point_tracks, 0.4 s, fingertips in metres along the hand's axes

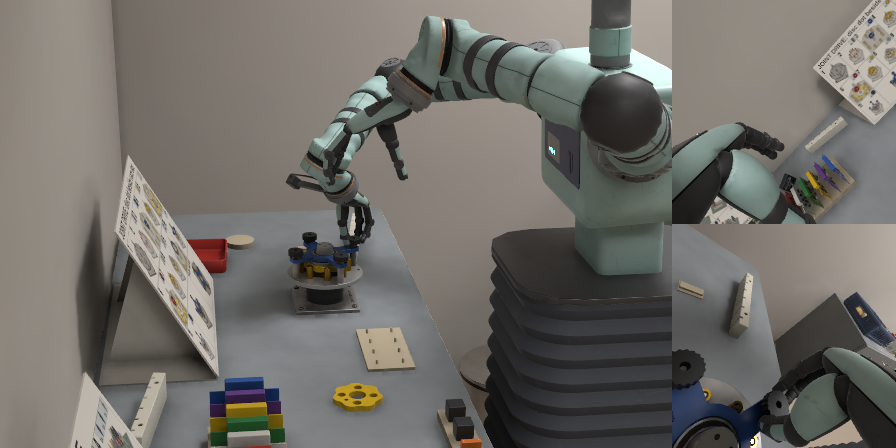R 33 28 2118, 0 94 34, 62 -26 74, 22, tips 13 21 104, 18 56 106, 3 55 105. L 42 -68 1533, -1 94 34, 99 -3 11, 81, tips 13 10 103, 18 -89 104, 3 -90 105. Base. Camera 859, 0 -94 -34
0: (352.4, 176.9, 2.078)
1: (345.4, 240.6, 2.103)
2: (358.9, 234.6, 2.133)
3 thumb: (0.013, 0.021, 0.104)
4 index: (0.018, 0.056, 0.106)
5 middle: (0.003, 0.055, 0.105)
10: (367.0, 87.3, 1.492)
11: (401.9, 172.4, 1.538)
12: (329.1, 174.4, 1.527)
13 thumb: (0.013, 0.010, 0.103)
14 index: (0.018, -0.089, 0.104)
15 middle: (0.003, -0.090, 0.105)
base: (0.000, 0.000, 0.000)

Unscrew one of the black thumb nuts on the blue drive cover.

0: (352.2, 176.9, 2.077)
1: (343.6, 240.5, 2.103)
2: (360.0, 234.7, 2.132)
3 thumb: (0.013, 0.020, 0.104)
4 index: (0.018, 0.058, 0.106)
5 middle: (0.003, 0.057, 0.105)
10: (367.1, 87.4, 1.492)
11: (402.0, 172.5, 1.538)
12: (329.1, 174.6, 1.527)
